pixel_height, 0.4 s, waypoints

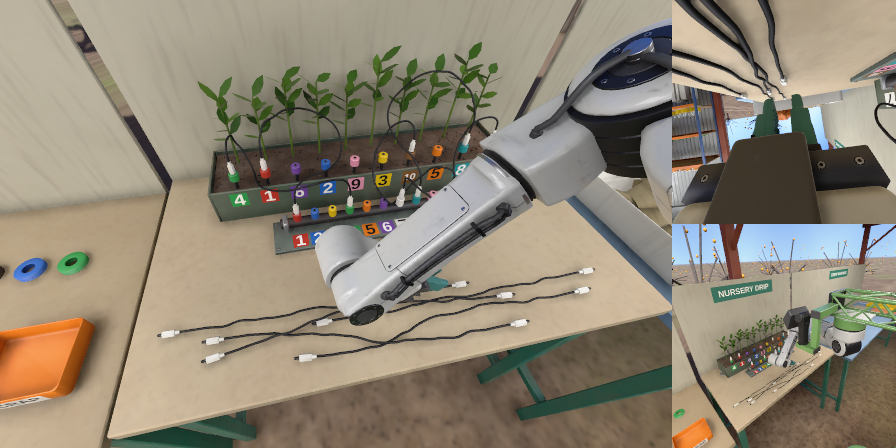R 191 483 270, 80 57 16, -20 0 98, 19. Base. Head -12 50. Camera 539, 0 77 64, 100 0 0

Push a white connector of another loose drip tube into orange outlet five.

R455278033500501500500 B500500500
